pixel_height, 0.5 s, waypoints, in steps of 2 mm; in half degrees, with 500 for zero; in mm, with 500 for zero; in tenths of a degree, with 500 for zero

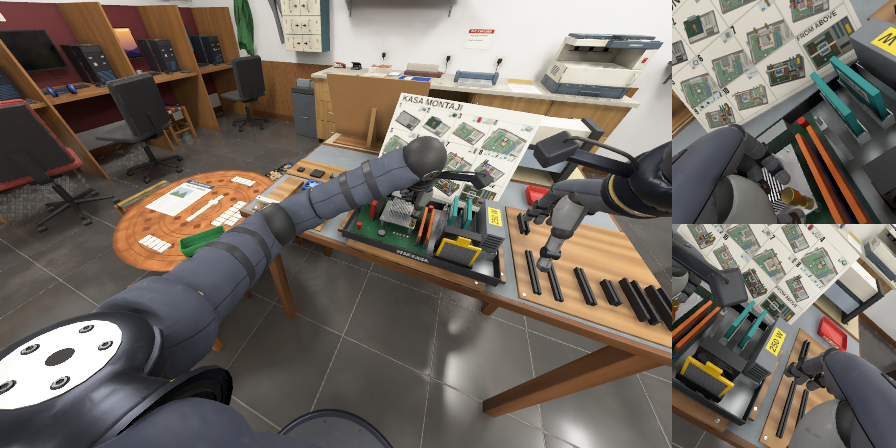R 332 266 255, 0 100 0, 44 0 90, 96, tips 15 -12 123, 21 106 124, 4 106 125, -13 107 122, -28 104 102. L 207 372 446, 0 100 0, -41 1 -91, 14, tips 15 -26 124, 15 -67 125, 7 -43 74, -10 -40 66, -22 -40 59. Base. Camera 1262, 0 68 73, 100 0 0

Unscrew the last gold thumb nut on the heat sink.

R538237498t500500500 L415211445500500500490t500492500i500506500m500500500r500500500l500500500 B500500500
